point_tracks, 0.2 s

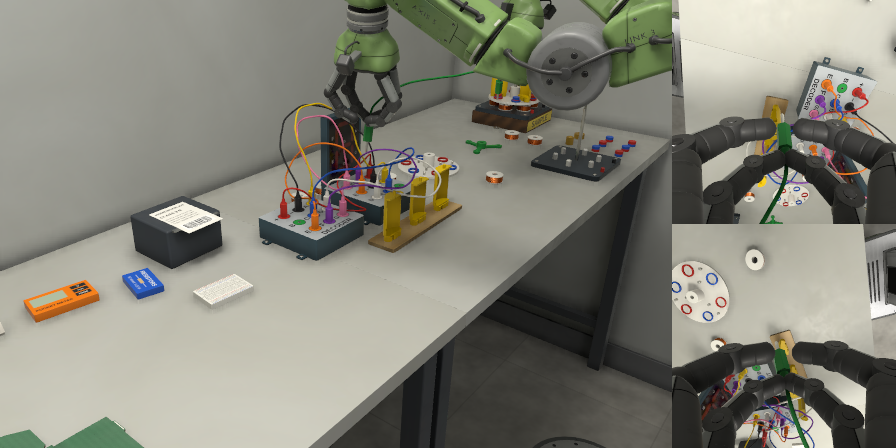R 344 -302 1281, -12 90 42, 54 42 -73, 12, tips 18 -14 131, 18 14 130, -18 6 145, -18 -6 143. L 48 -163 1006, 2 81 59, -90 -25 37, 12, tips 18 14 131, 18 -14 130, -18 -5 143, -18 8 145. Base. Camera 560, 0 -90 -43
0: (520.4, 10.4, 1.230)
1: (500.3, 70.6, 1.292)
2: (512.0, 74.5, 1.269)
3: (0.018, -0.014, 0.131)
4: (0.018, 0.014, 0.130)
5: (-0.018, 0.006, 0.145)
6: (-0.018, -0.006, 0.143)
10: (366.2, 45.7, 0.935)
11: (356.1, 117.6, 1.012)
12: (374.5, 121.4, 1.000)
13: (0.018, 0.014, 0.131)
14: (0.018, -0.014, 0.130)
15: (-0.018, -0.005, 0.143)
16: (-0.018, 0.008, 0.145)
base: (0.000, 0.000, 0.000)

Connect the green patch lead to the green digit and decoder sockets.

0: (516.0, 5.1, 1.240)
1: (492.4, 65.3, 1.292)
2: (503.1, 68.4, 1.267)
3: (0.018, -0.014, 0.130)
5: (-0.018, -0.008, 0.138)
6: (-0.018, 0.001, 0.140)
10: (357.7, 42.6, 0.923)
11: (349.7, 112.7, 1.007)
12: (368.6, 116.3, 0.996)
13: (0.018, 0.014, 0.130)
15: (-0.018, 0.001, 0.140)
16: (-0.018, -0.005, 0.138)
